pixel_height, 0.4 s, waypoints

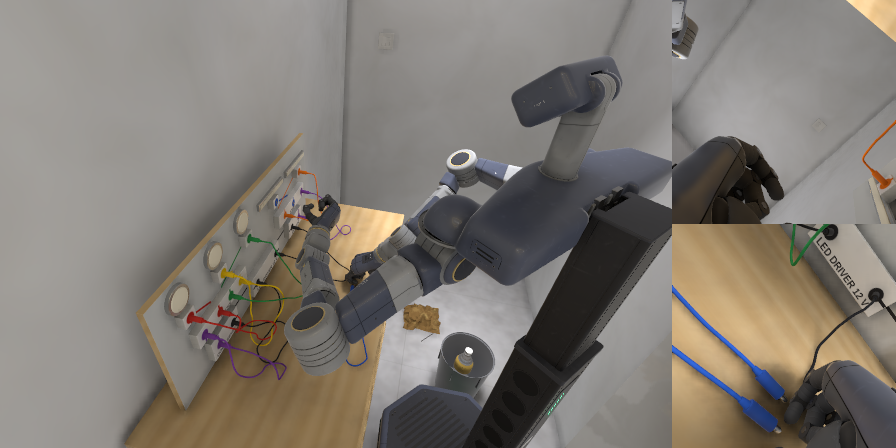R 106 880 856, 1 99 14, -100 1 3, 11, tips 18 29 107, 17 65 108, 7 43 74, -10 40 66, -21 40 59. L -47 582 899, -49 -19 85, -87 0 -50, 11, tips 17 -29 106, 17 -65 108, 6 -43 74, -10 -40 66, -21 -39 59. Base. Camera 878, 1 59 80, 100 -2 0

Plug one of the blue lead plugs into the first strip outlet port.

R360286000500500500501t500499500i500499500m500500500r500500499l500500500 L314200296500499500501t500501500i500501500m500500500r500500500l500500499 B500500500
